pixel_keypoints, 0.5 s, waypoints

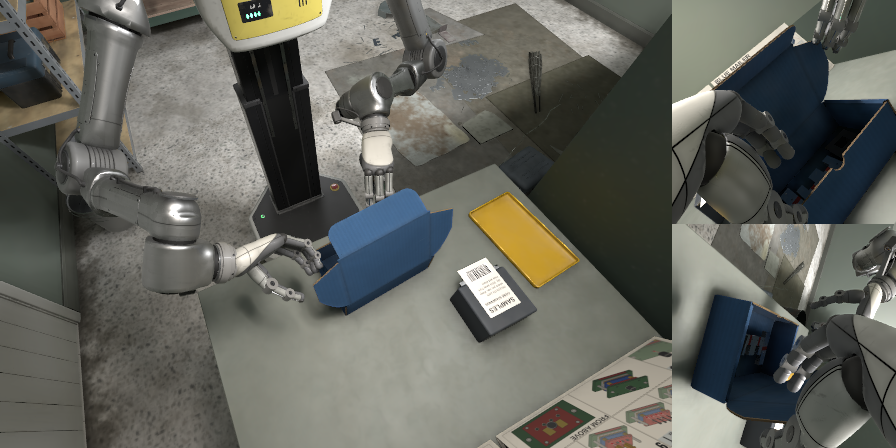R -61 109 630, 75 59 29, 33 -72 62, 45, tips 14 20 134, 25 81 135, 7 82 135, -11 82 131. L 84 -61 779, 7 80 59, -4 -59 81, 45, tips 14 -20 134, 25 -81 135, 6 -82 136, -11 -82 132. Base. Camera 766, -3 -51 -86

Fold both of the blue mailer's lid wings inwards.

R415530500459608497473562503t500500500i499500500m500500500r500500500 L560368482567433476556453487t500500500i500500500m500500500r500500500
